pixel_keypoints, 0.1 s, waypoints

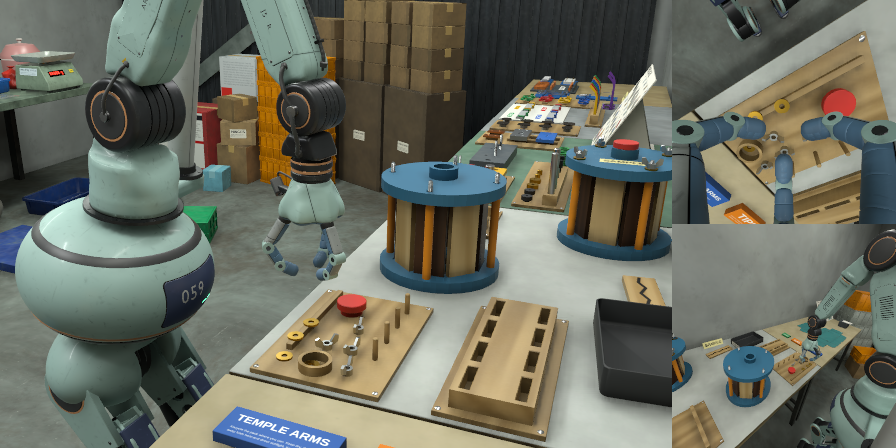R -37 74 1032, -1 94 35, 99 -4 13, 37, tips 0 -27 134, 23 13 133, -22 13 133. Base. Camera 516, 0 -94 -33

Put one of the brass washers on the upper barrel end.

R474501512457612512492609512t500501500i499500500m500501500 B500500500
